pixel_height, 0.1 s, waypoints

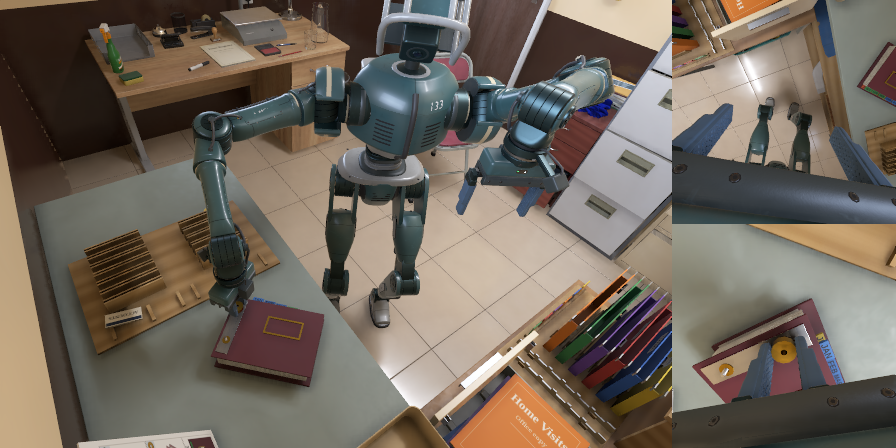R -173 806 473, 0 100 0, 39 0 92, 26. L 333 469 506, 0 100 0, -100 0 -4, 110. Base. Camera 889, 6 73 69, 100 -8 0

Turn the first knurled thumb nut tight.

R237305084500522500507 L491207420 B500500500
